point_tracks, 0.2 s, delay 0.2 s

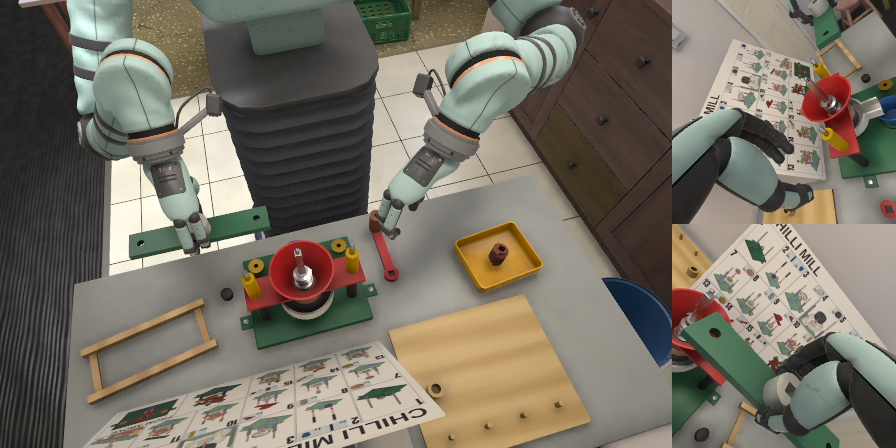R -186 8 581, 2 52 85, 26 82 -51, 31, tips 13 17 104, 17 60 105, 3 60 105. L 90 -12 575, 3 53 85, 70 -62 36, 34, tips 13 -16 105, 18 -63 105, 3 -62 105. Base. Camera 734, -3 -53 -85
0: (168.2, 174.8, 0.478)
1: (197.6, 214.1, 0.594)
2: (201.1, 244.6, 0.568)
3: (0.013, 0.017, 0.104)
4: (0.017, 0.060, 0.105)
5: (0.003, 0.060, 0.105)
10: (412.0, 155.8, 0.473)
11: (413.9, 202.4, 0.584)
12: (388.1, 226.8, 0.565)
13: (0.013, -0.016, 0.105)
14: (0.018, -0.063, 0.105)
15: (0.003, -0.062, 0.105)
base: (0.000, 0.000, 0.000)

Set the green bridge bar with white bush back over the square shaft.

0: (249.8, 185.9, 0.470)
1: (265.2, 227.8, 0.582)
2: (269.9, 249.9, 0.564)
3: (0.013, 0.036, 0.099)
4: (0.017, 0.048, 0.102)
5: (0.003, 0.054, 0.103)
10: (412.1, 155.5, 0.472)
11: (413.9, 202.3, 0.584)
12: (388.1, 226.6, 0.564)
